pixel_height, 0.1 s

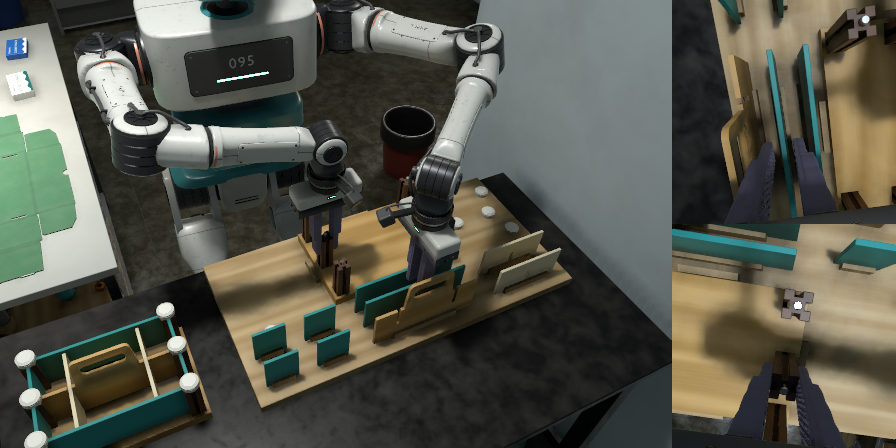R -1 888 795, 0 100 0, -90 0 -44, 25. L 176 876 697, 0 100 0, -43 0 90, 22. Base. Camera 986, 2 72 69, 100 -2 0

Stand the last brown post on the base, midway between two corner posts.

R324243099500500500475 L415286088500500500500 B500500500
